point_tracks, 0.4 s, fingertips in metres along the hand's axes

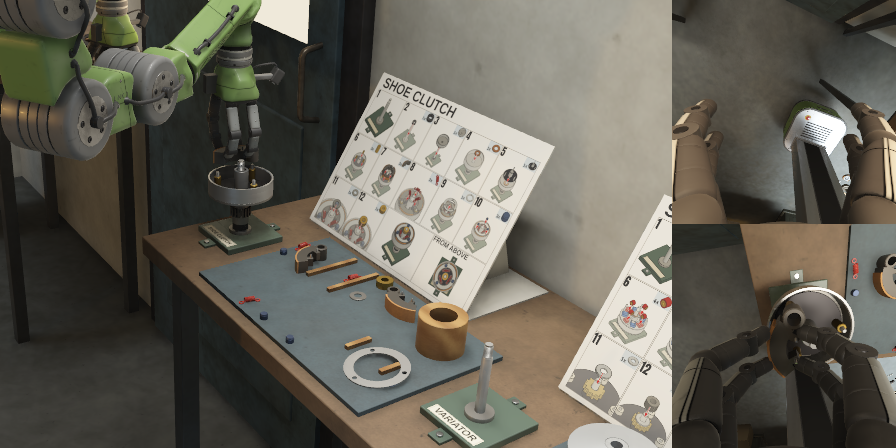R -178 -133 1661, -6 91 42, 48 39 -78, 24, tips 18 -19 146, 18 20 146, -18 19 145, -18 -19 145. L -434 -266 1884, -6 90 43, 82 29 -50, 126, tips 18 74 147, 18 -74 147, -18 -74 147, -18 74 147. Base. Camera 762, 5 -90 -43
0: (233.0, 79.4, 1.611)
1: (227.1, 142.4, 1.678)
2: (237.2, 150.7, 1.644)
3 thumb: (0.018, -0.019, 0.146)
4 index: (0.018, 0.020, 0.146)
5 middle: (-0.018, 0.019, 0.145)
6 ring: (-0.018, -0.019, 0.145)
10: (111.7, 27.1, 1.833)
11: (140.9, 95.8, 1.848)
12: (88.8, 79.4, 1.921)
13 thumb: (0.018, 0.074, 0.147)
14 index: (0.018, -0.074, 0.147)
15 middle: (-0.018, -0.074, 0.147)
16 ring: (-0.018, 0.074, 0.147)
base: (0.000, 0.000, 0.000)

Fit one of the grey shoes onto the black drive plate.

0: (232.6, 81.3, 1.613)
1: (228.9, 145.5, 1.675)
2: (235.9, 150.9, 1.652)
3 thumb: (0.018, -0.005, 0.140)
4 index: (0.018, -0.001, 0.137)
5 middle: (-0.018, 0.000, 0.137)
6 ring: (-0.018, 0.000, 0.138)
10: (111.7, 27.1, 1.833)
11: (140.8, 95.8, 1.848)
12: (88.7, 79.4, 1.921)
